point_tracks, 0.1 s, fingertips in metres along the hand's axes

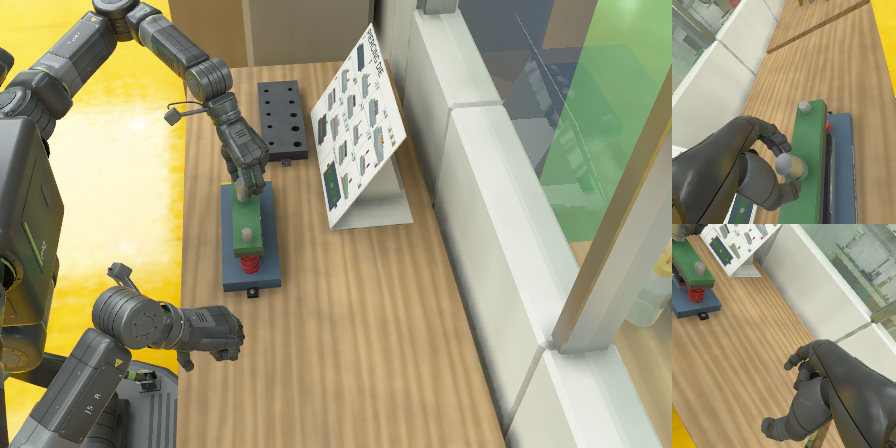R -193 203 1087, -1 67 74, 85 -38 37, 47, tips 15 4 124, 15 90 125, 6 43 74, -10 40 66, -21 39 60. L -191 -83 1421, -2 67 74, -66 -56 49, 38, tips 15 -20 124, 23 -74 126, 7 -73 125, -10 -40 63, -22 -40 57. Base. Camera 1163, 1 -67 -74
0: (203.2, 306.9, 0.998)
1: (193.3, 360.9, 1.075)
2: (232.2, 341.6, 1.099)
3 thumb: (0.015, 0.004, 0.124)
4 index: (0.015, 0.090, 0.125)
5 middle: (0.006, 0.043, 0.074)
6 ring: (-0.010, 0.040, 0.066)
7 little: (-0.021, 0.039, 0.060)
10: (237.3, 138.6, 1.332)
11: (234.1, 175.4, 1.435)
12: (250.8, 190.4, 1.406)
13 thumb: (0.015, -0.020, 0.124)
14 index: (0.023, -0.074, 0.126)
15 middle: (0.007, -0.073, 0.125)
16 ring: (-0.010, -0.040, 0.063)
17 little: (-0.022, -0.040, 0.057)
base: (0.000, 0.000, 0.000)

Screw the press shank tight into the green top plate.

0: (203.2, 306.9, 0.998)
1: (193.3, 360.9, 1.075)
2: (232.3, 341.5, 1.099)
10: (237.5, 138.3, 1.331)
11: (231.0, 178.2, 1.428)
12: (254.5, 187.4, 1.411)
13 thumb: (0.015, -0.021, 0.124)
14 index: (0.023, -0.073, 0.126)
16 ring: (-0.010, -0.040, 0.065)
17 little: (-0.022, -0.040, 0.058)
